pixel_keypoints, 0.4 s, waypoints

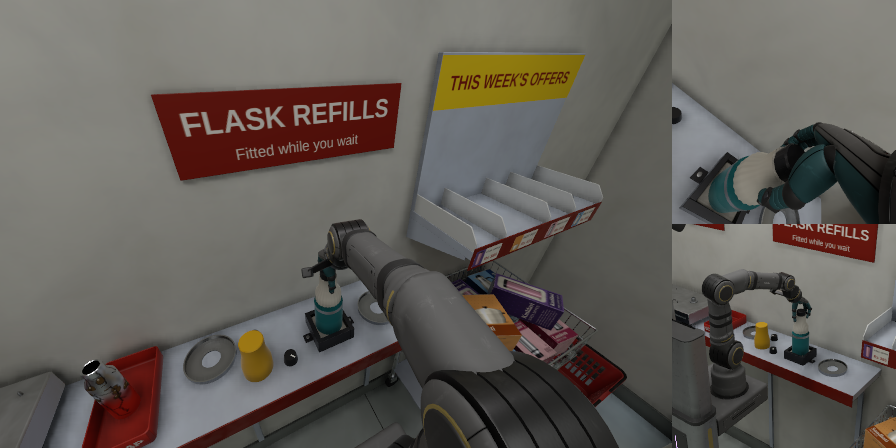R -19 135 632, 0 85 53, -29 -50 81, 49, tips 13 8 104, 18 70 105, 3 71 105. Base. Camera 653, 0 -84 -54

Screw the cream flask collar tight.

R490521499503584537479577469t500500500i500501500m500501500 B500500500
